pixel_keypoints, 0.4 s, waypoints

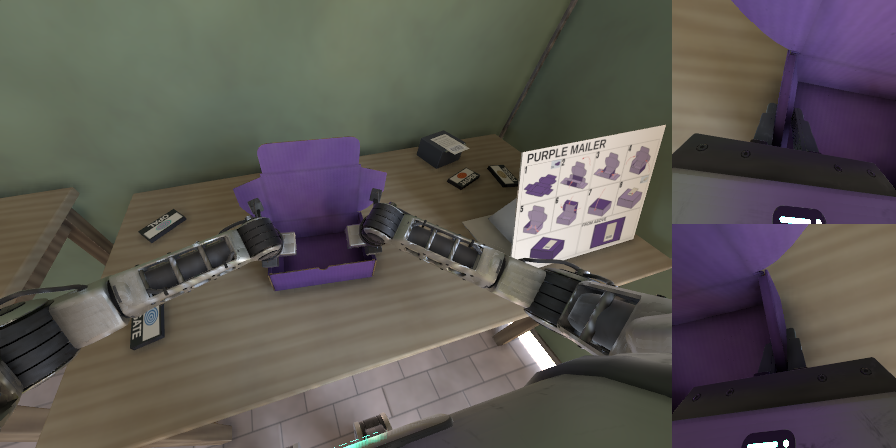R 73 47 660, -7 23 97, 99 -12 11, 9. L -153 67 624, -11 20 97, 99 -8 12, 22. Base. Head -15 49. Camera 1330, 0 -66 -75

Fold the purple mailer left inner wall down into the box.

R536518509522530508529528507 L434529518442540511428541508 B500500500
